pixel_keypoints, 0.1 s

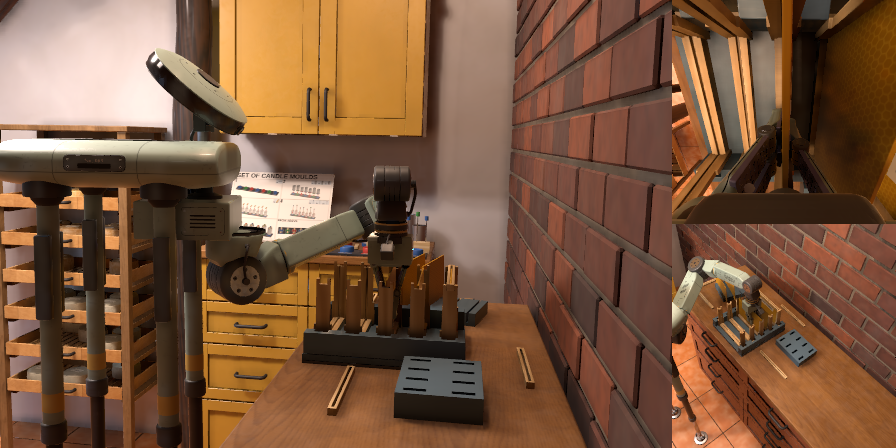R 104 167 1372, -1 99 13, 99 3 -17, 2. Base. Camera 411, 2 -99 -12

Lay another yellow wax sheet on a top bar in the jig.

R553543502548633501556633502 B500500500
